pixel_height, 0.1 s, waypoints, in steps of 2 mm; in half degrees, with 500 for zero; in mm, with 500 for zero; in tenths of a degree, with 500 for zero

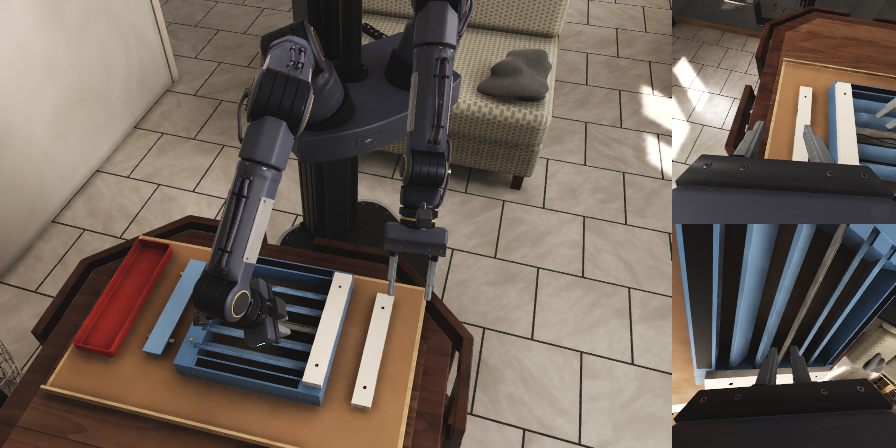R -117 912 566, 32 89 32, -21 -26 94, 18. L 121 842 593, -11 75 -66, -99 0 16, 56. Base. Camera 1749, -1 74 67, 100 2 0

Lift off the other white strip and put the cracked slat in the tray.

R264324416541525532500 L341302436500507500500 B500500501
